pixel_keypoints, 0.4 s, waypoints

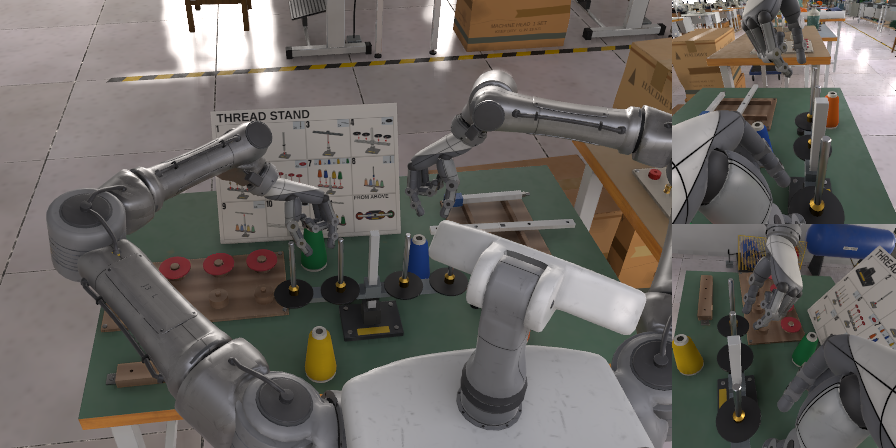R 176 -27 1245, 6 95 30, -87 -10 48, 17, tips 15 27 134, 17 73 135, 7 47 80, -11 43 71. L -32 39 1270, 26 95 19, -89 31 -35, 16, tips 15 -28 134, 17 -74 135, 7 -47 80, -11 -43 72. Base. Camera 1028, -1 -77 -64

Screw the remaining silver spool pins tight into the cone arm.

R588401523601494524585497513t500500500i500500500m499500500r500500500 L464467510484558508499545513t500500500i500500500m500500500r500500500 B500500500
